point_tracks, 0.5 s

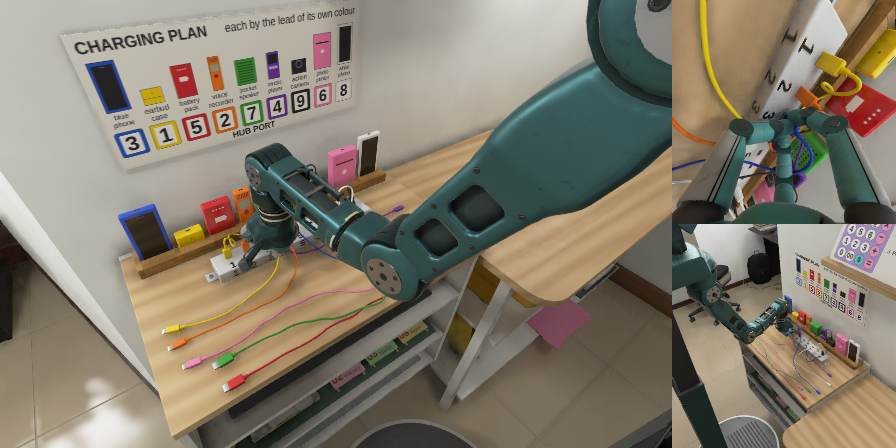R -157 36 774, -35 28 89, -43 -89 11, 6, tips 0 4 143, 12 7 151, -14 8 151. Base. Camera 592, 1 -74 -67
0: (273.9, 224.5, 0.667)
1: (265.5, 245.1, 0.773)
2: (260.6, 234.4, 0.776)
3: (0.000, 0.004, 0.143)
4: (0.012, 0.007, 0.151)
5: (-0.014, 0.008, 0.151)
base: (0.000, 0.000, 0.000)

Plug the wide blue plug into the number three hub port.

0: (274.2, 228.6, 0.672)
1: (267.4, 251.9, 0.777)
2: (260.1, 236.2, 0.781)
3: (0.000, 0.011, 0.138)
4: (-0.018, -0.010, 0.127)
5: (0.017, -0.010, 0.127)
